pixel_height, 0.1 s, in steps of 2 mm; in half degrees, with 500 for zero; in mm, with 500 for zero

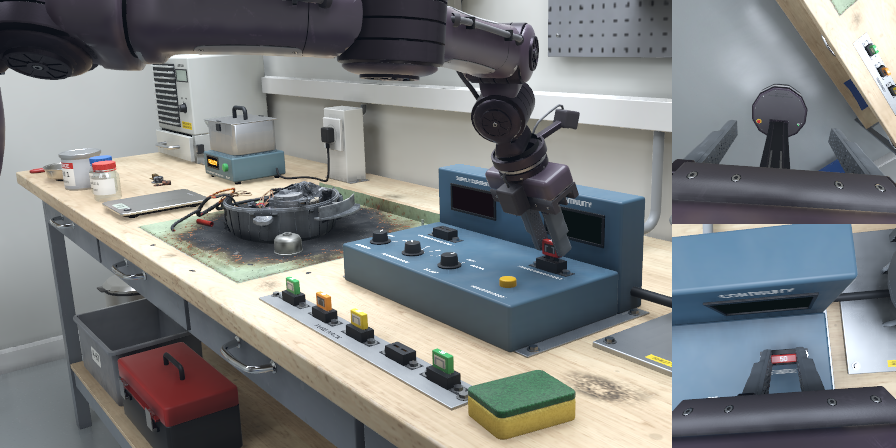R 274 308 1036, 35 91 23, 53 0 -85, 28. L -394 32 1058, 0 100 0, 97 0 -22, 110. Camera 1312, -1 25 97, 100 6 0

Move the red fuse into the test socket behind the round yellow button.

R550243501500500500488 L036063640
